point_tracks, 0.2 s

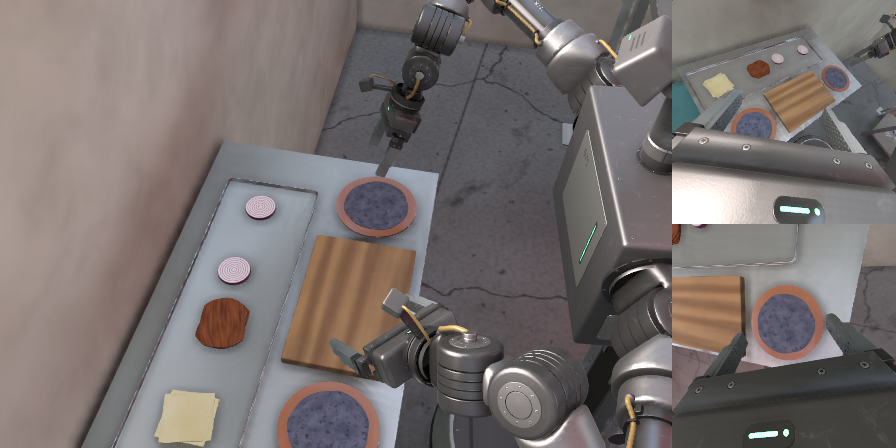R 89 -144 1439, -37 75 55, -8 -61 79, 110. L 53 136 929, -44 -13 89, 82 -45 35, 110. Camera 1136, 0 -64 -76
0: (401.5, 105.4, 1.373)
1: (381.4, 171.0, 1.388)
2: (373.6, 138.0, 1.490)
10: (423.8, 349.6, 0.823)
11: (411.8, 300.2, 0.952)
12: (334.5, 348.6, 0.906)

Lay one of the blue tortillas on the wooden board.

0: (401.9, 121.2, 1.357)
1: (380.1, 186.6, 1.382)
2: (373.5, 148.4, 1.478)
10: (424.2, 349.2, 0.822)
11: (412.2, 299.9, 0.951)
12: (334.9, 348.2, 0.906)
